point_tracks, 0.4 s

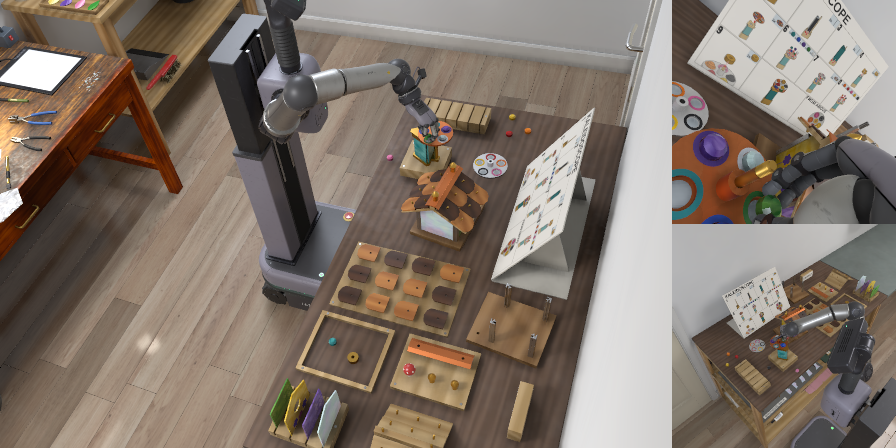R 259 -251 1935, 14 63 77, 61 55 -57, 13, tips 12 26 105, 20 51 106, 5 53 105, -8 36 47. Base. Camera 1527, -13 -63 -77
0: (425.8, 101.0, 1.843)
1: (423.3, 130.8, 1.944)
2: (431.4, 136.5, 1.925)
3: (0.012, 0.026, 0.105)
4: (0.020, 0.051, 0.106)
5: (0.005, 0.053, 0.105)
6: (-0.008, 0.036, 0.047)
base: (0.000, 0.000, 0.000)

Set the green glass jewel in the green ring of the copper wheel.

0: (426.2, 101.9, 1.846)
1: (425.2, 132.8, 1.944)
2: (430.2, 136.2, 1.933)
3: (0.014, 0.036, 0.102)
4: (0.019, 0.046, 0.104)
5: (0.005, 0.049, 0.104)
6: (-0.008, 0.035, 0.047)
